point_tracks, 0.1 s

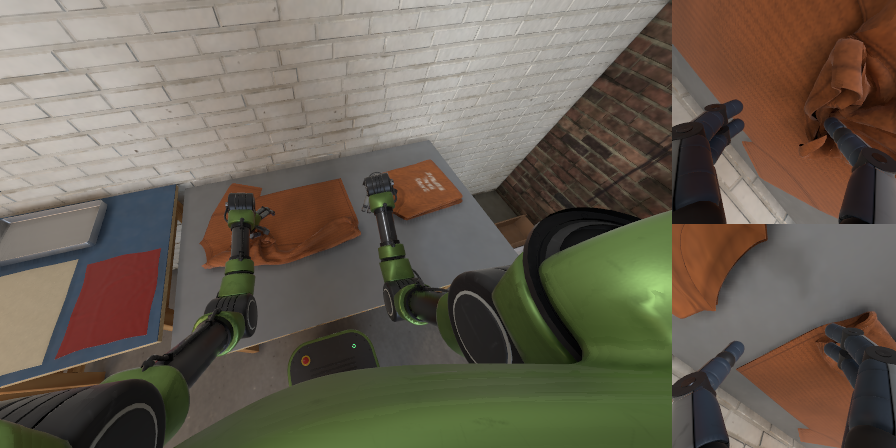R 140 -106 946, -6 35 94, -27 90 -35, 90, tips 0 -54 145, 12 53 147, -12 53 147. L -303 -3 948, 16 0 99, -50 86 8, 90, tips 0 54 146, 12 -52 147, -12 -52 147. Base. Head -15 58. Camera 855, 0 -53 -85
0: (374.5, 183.3, 0.833)
1: (370.9, 187.0, 0.965)
2: (365.3, 209.3, 0.926)
3: (0.000, -0.054, 0.145)
4: (0.012, 0.053, 0.147)
5: (-0.012, 0.053, 0.147)
10: (248.1, 222.2, 0.829)
11: (257.3, 233.4, 0.952)
12: (269.6, 211.1, 0.943)
13: (0.000, 0.054, 0.146)
14: (0.012, -0.052, 0.147)
15: (-0.012, -0.052, 0.147)
base: (0.000, 0.000, 0.000)
head: (-0.260, 1.013)

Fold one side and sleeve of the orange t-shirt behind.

10: (249.2, 221.5, 0.832)
11: (258.2, 232.7, 0.955)
12: (270.5, 210.4, 0.946)
13: (0.000, 0.054, 0.145)
14: (0.012, -0.053, 0.147)
15: (-0.012, -0.053, 0.147)
